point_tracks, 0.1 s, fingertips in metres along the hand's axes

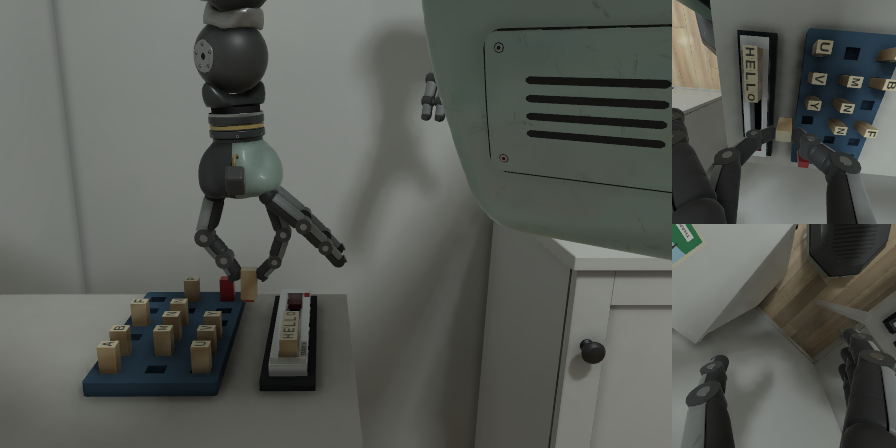R 202 -186 946, -1 96 27, -62 21 -76, 126, tips 0 -75 145, 23 74 147, 0 74 147, -23 74 147. L -101 49 680, 4 97 26, -100 4 -1, 14, tips 0 16 145, 23 -103 128, 0 -15 147, -23 -103 129. Base. Camera 325, 1 -96 -27
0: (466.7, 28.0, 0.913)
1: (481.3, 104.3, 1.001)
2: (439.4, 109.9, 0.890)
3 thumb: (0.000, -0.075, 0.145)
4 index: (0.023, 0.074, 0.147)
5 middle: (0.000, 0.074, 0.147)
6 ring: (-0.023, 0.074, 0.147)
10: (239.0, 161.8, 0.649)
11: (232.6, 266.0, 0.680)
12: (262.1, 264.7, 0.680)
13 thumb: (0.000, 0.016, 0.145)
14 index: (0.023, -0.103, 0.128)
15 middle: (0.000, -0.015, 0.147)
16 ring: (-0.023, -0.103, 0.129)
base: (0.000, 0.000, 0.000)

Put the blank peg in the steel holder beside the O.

0: (466.7, 28.3, 0.914)
1: (481.4, 104.5, 1.002)
2: (439.4, 110.1, 0.891)
10: (271.0, 163.8, 0.644)
11: (269.7, 269.1, 0.672)
12: (287.3, 268.2, 0.673)
13 thumb: (0.000, 0.012, 0.143)
15 middle: (0.000, -0.008, 0.145)
16 ring: (-0.023, -0.104, 0.129)
